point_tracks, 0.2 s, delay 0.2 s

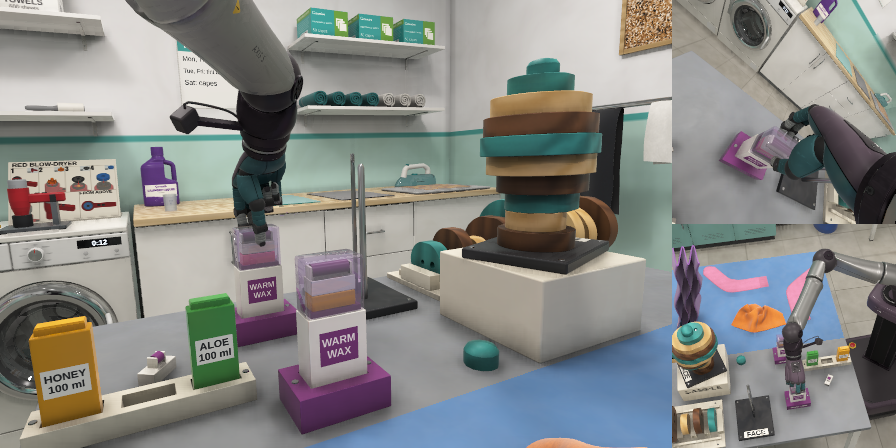R -122 15 647, 10 98 19, -43 -13 89, 33, tips 15 23 124, 24 70 125, 6 71 125, -10 43 56, -22 41 51. Camera 270, -4 -99 -16
0: (243.8, 153.4, 0.624)
1: (259.2, 235.7, 0.623)
2: (250.2, 230.3, 0.671)
3: (0.015, 0.023, 0.124)
4: (0.024, 0.070, 0.125)
5: (0.006, 0.071, 0.125)
6: (-0.010, 0.043, 0.056)
7: (-0.022, 0.041, 0.051)

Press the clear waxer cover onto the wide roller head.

0: (227.5, 105.2, 0.591)
1: (245.4, 192.6, 0.582)
2: (234.2, 189.2, 0.646)
3: (0.015, 0.011, 0.124)
4: (0.024, 0.082, 0.126)
5: (0.006, 0.082, 0.125)
6: (-0.010, 0.042, 0.058)
7: (-0.022, 0.040, 0.052)
